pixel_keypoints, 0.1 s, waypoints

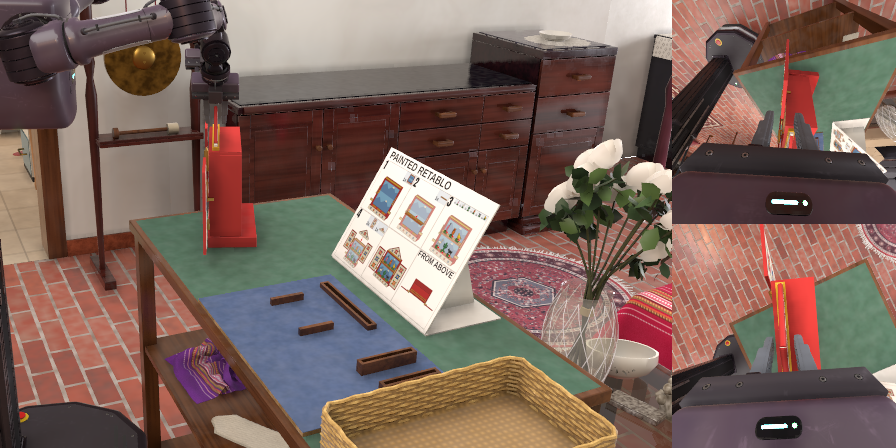R -295 -261 2042, -9 69 72, 99 -1 14, 28. L -349 -346 2234, 1 100 -5, 99 0 14, 29. Base. Camera 825, 4 -93 -37

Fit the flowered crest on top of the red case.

R378265490369325491389325491 L370241500379307500361306500 B500501500
